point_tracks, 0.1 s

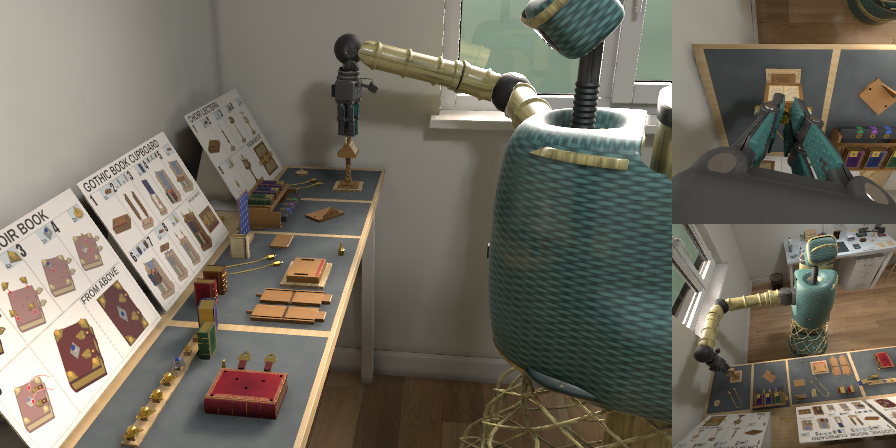R 36 -281 2033, -1 93 36, -43 33 -84, 11. Base. Camera 658, -1 -93 -36
0: (347.8, 87.4, 1.990)
1: (349.4, 127.0, 2.046)
2: (345.1, 129.2, 2.020)
base: (0.000, 0.000, 0.000)

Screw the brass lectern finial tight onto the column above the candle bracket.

0: (347.8, 88.7, 1.991)
1: (348.7, 128.6, 2.043)
2: (345.8, 130.0, 2.026)
